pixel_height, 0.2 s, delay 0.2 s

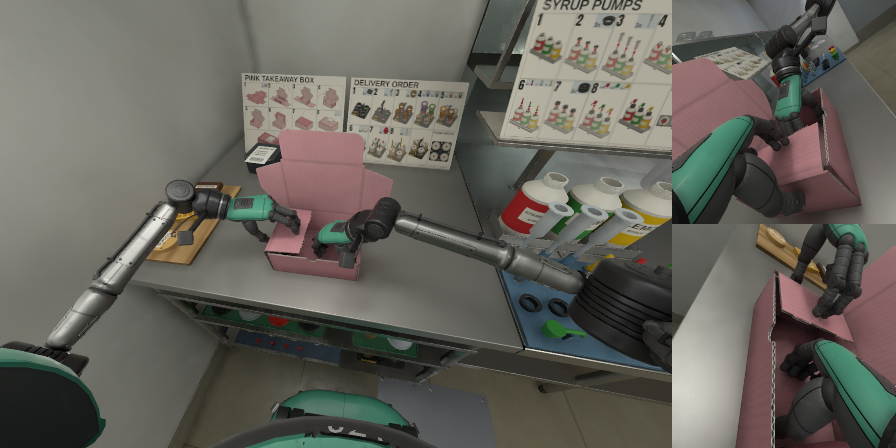R -12 491 333, 0 100 0, -85 0 52, 60, tips 15 8 124, 21 84 125, 4 83 125, -12 85 122, -28 87 110. L -137 428 362, 43 90 6, -89 44 -12, 63, tips 15 -8 124, 24 -85 126, 6 -86 125, -10 -41 66, -21 -39 60. Base. Head 7 42. Camera 508, 0 73 68, 100 1 0

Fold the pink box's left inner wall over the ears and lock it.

R332261003500500500485t500505500i500498500m500500501r500500500 L281235073499504515495t500502500i500508500m500508500r500500500l500500500 B500500500
